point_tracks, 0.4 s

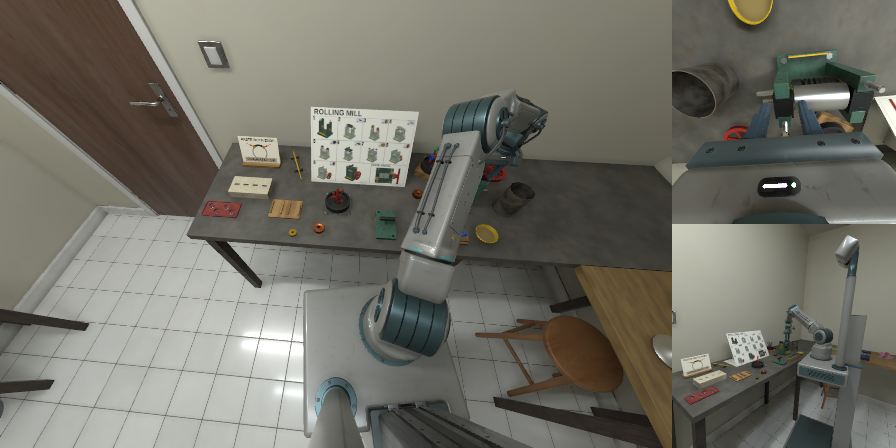R 542 -177 822, 1 54 84, -100 -7 6, 41. Base. Camera 1565, 0 -53 -85
0: (503.1, 148.1, 0.721)
1: (491.3, 175.3, 0.821)
2: (474.2, 174.4, 0.824)
base: (0.000, 0.000, 0.000)

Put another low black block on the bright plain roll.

0: (503.6, 144.7, 0.707)
1: (491.3, 172.6, 0.807)
2: (474.2, 172.1, 0.809)
